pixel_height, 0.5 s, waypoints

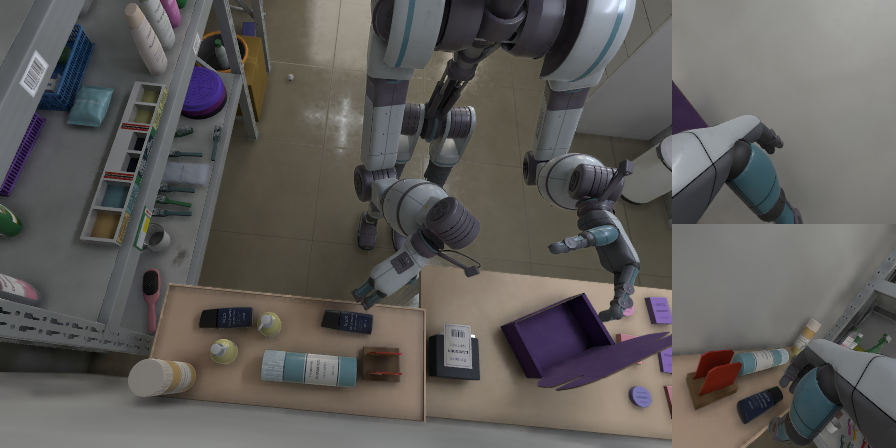R 151 904 178, -17 97 -16, -85 -23 -48, 49, tips 21 22 153, 30 92 155, 6 91 155. L 493 669 165, -81 -15 -57, -58 -4 82, 119, tips 21 13 152, 30 -130 154, 6 -130 154. Base. Camera 1045, 5 93 36, 100 -6 0

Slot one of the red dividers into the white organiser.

R389318153522465514469t500516500i500485500m500487500 L585278377500500500500 B500500500
